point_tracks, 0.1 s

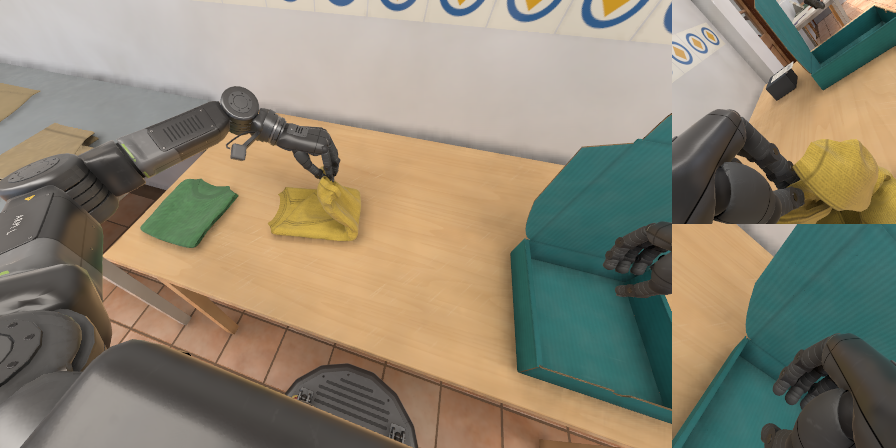R 420 77 387, 2 60 80, 32 -76 56, 26, tips 15 26 124, 21 68 125, 4 67 126, -13 67 122, -28 70 109. L -17 -110 602, 41 58 70, -90 15 40, 0, tips 16 -36 125, 22 -51 126, 8 -50 127, -13 -48 122, -28 -49 110. Base. Head 18 51. Camera 566, -2 -60 -80
0: (713.0, 227.7, 0.291)
1: (625.3, 289.7, 0.374)
2: (616.0, 262.0, 0.400)
3: (0.015, 0.026, 0.124)
4: (0.021, 0.068, 0.125)
5: (0.004, 0.067, 0.126)
6: (-0.013, 0.067, 0.122)
7: (-0.028, 0.070, 0.109)
10: (301.4, 131.6, 0.517)
11: (323.6, 175.8, 0.606)
12: (331.4, 173.8, 0.598)
13: (0.016, -0.036, 0.125)
14: (0.022, -0.051, 0.126)
15: (0.008, -0.050, 0.127)
16: (-0.013, -0.048, 0.122)
17: (-0.028, -0.049, 0.110)
base: (0.000, 0.000, 0.000)
head: (0.322, 0.888)

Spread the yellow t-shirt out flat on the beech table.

0: (713.1, 227.6, 0.291)
1: (625.5, 289.6, 0.374)
2: (616.1, 261.9, 0.400)
5: (0.004, 0.068, 0.126)
7: (-0.028, 0.069, 0.109)
10: (289.7, 137.2, 0.530)
11: (315.5, 179.3, 0.617)
12: (322.9, 177.1, 0.608)
13: (0.019, -0.071, 0.109)
14: (0.019, -0.031, 0.117)
15: (0.005, -0.038, 0.120)
16: (-0.013, -0.047, 0.122)
